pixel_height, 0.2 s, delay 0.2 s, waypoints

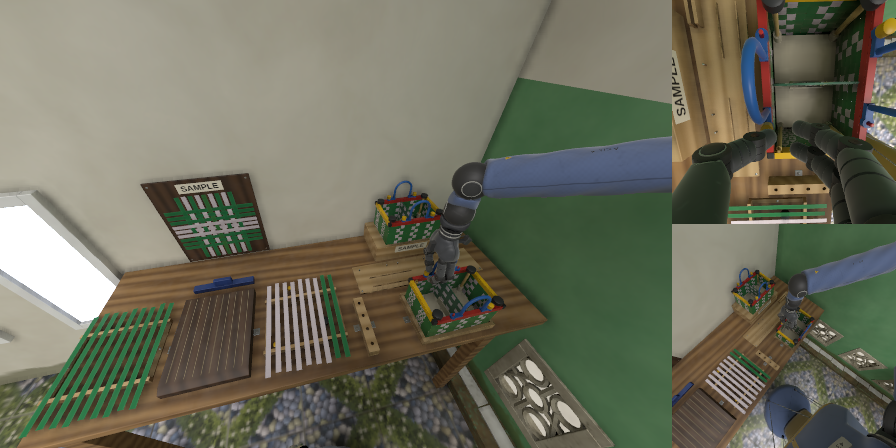R 332 632 485, 0 100 -1, 13 -1 -99, 18, tips 0 -21 177, 15 20 178, -15 19 178. Base. Camera 827, 0 65 76, 100 0 0

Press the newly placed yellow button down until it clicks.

R431271193500500500499t500500500i500500500m500500500 B500500500
